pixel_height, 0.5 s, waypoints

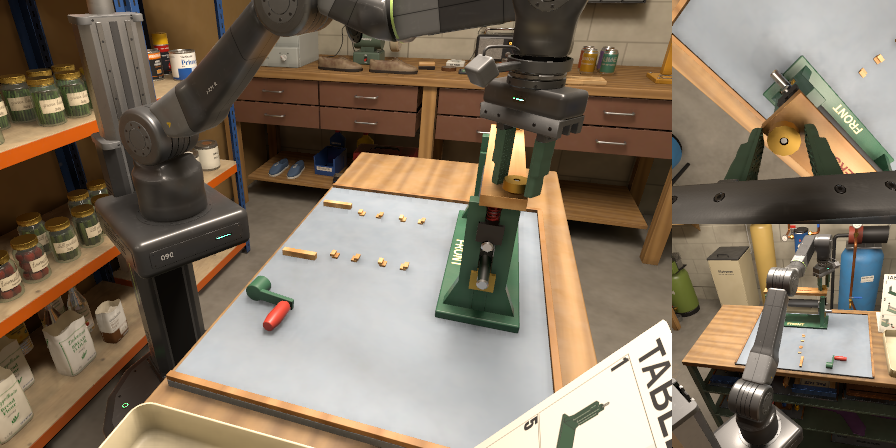R 230 233 551, -1 100 0, -53 0 85, 41. Base. Camera 468, -1 47 88, 100 1 0

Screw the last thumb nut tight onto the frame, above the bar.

R516180234500500500484
